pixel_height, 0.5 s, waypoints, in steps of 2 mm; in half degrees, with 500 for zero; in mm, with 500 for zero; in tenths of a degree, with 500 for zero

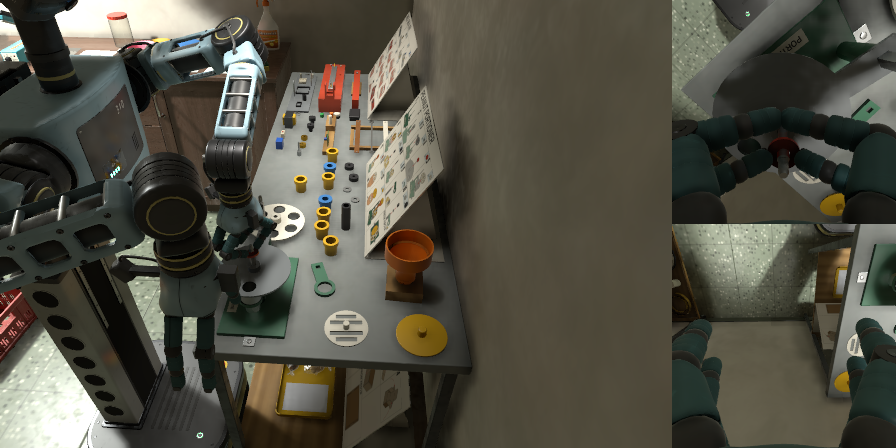R -162 484 359, 0 100 0, 6 0 100, 112, tips 19 -66 131, 19 66 131, -19 66 131, -19 -66 131. L -181 632 673, 0 100 2, 66 -2 75, 0, tips 19 5 108, 19 -8 108, -19 -16 108, -19 16 108. Base. Camera 1631, 0 64 77, 100 0 0

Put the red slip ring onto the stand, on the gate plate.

R208333574t500500500i500500500m500500500r500500500 L246255493500500500501t500498499i500501499m500501500r500499500 B500500500
